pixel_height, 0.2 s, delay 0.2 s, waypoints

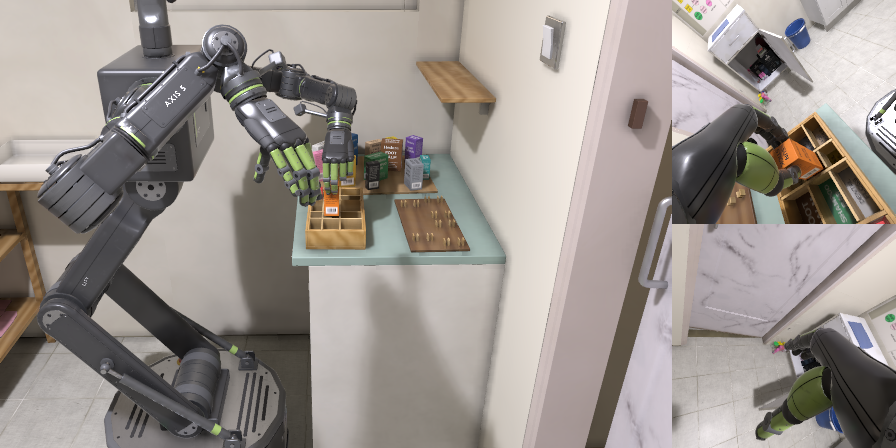R -79 365 859, -1 100 -1, 80 0 -60, 96, tips 15 -12 123, 21 106 124, 4 106 125, -13 107 122, -28 104 102. L -11 576 1351, 0 100 -2, 7 2 100, 26, tips 17 -26 124, 21 -67 126, 4 -66 126, -10 -40 66, -21 -39 60. Base. Camera 708, 0 45 89, 100 0 0

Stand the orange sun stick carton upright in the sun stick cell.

R285184344500499500500t500500500 L330188124501500500486t501485496i499508499m500506498r500499499l500500500 B500501500
